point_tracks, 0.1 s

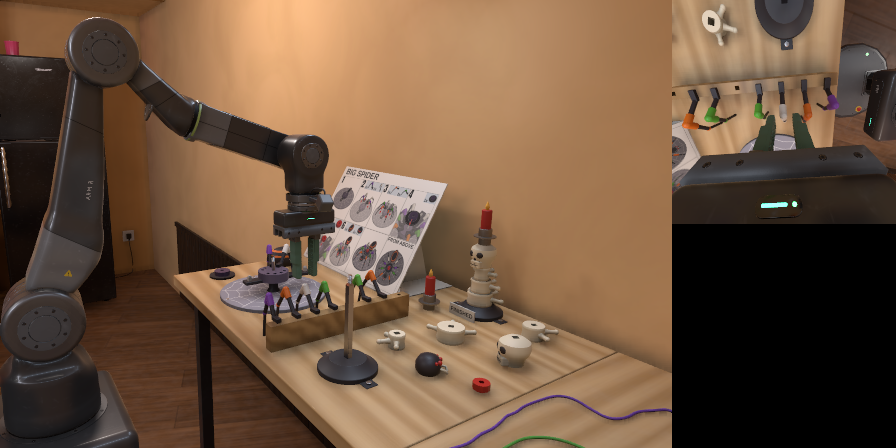R -61 91 981, 0 98 18, -83 10 -54, 24. Base. Camera 427, 2 -98 -22
0: (303.3, 208.8, 0.959)
1: (313.5, 268.1, 0.993)
2: (294.0, 271.4, 0.969)
base: (0.000, 0.000, 0.000)

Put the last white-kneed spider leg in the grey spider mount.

0: (303.5, 210.0, 0.960)
1: (313.7, 269.2, 0.994)
2: (294.2, 272.6, 0.970)
